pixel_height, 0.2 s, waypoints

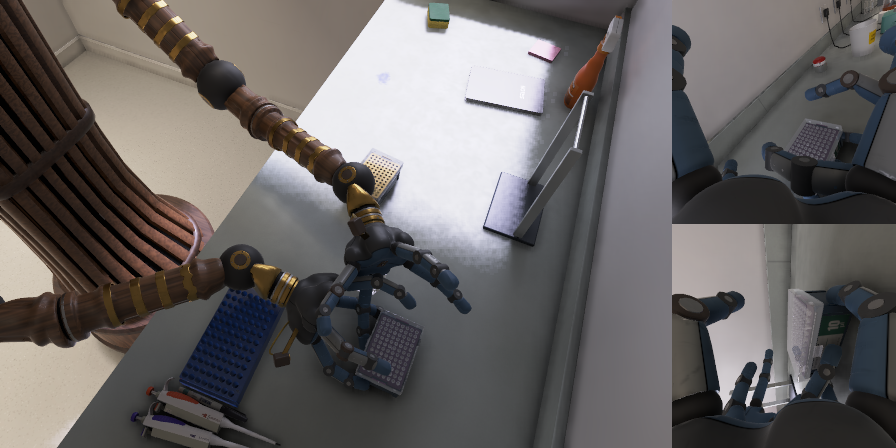R 94 743 243, 89 19 -41, 17 69 70, 151, tips 0 -82 179, 88 -3 178, -3 88 178, -83 0 179. L 119 674 248, 27 9 -96, -89 -36 -28, 195, tips 0 137 159, 137 0 162, 0 -137 162, -137 0 162. Camera 823, 1 84 55, 100 -1 0

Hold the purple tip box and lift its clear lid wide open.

R382341077500500500485t500500500i475523499m523475499r500500500 L403324149t500500500i501500499m500499499r499500499
